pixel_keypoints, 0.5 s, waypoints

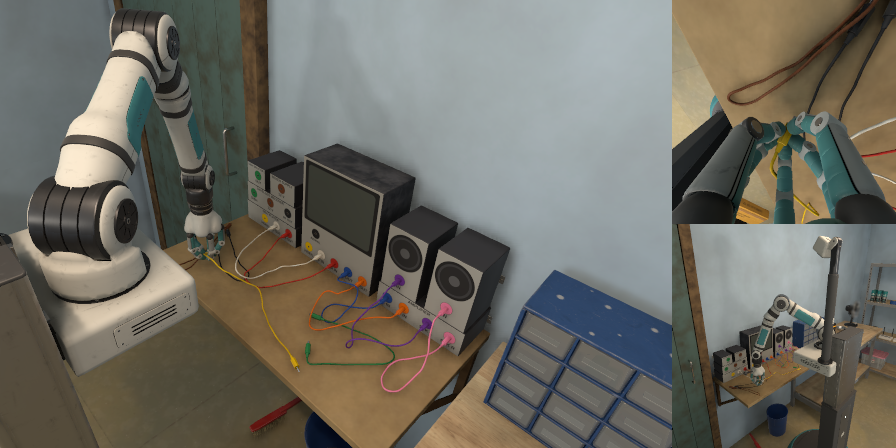R -377 87 1275, -6 84 54, 93 25 -27, 8, tips 0 -11 146, 17 -4 144, 5 11 146, -7 11 146, -11 -6 146. Base. Camera 853, 7 -83 -55

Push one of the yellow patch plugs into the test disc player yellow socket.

R381471555381517558387525548t500520486i474506483m484475478r516476479l527511479 B500500500
